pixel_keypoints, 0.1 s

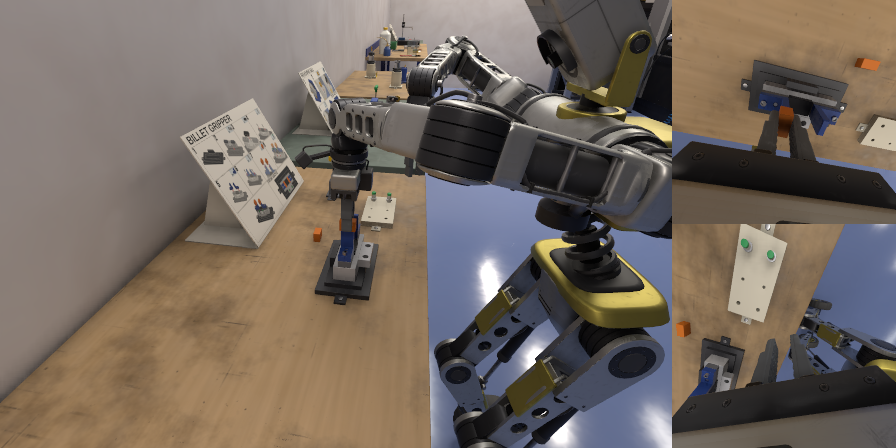R 193 -132 980, 0 88 48, 92 -18 33, 18. L 23 -3 789, 0 88 48, 18 -47 86, 15. Base. Camera 507, 0 -88 -48

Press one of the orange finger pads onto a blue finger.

R581347500 L512419506511499498510506515 B500500500
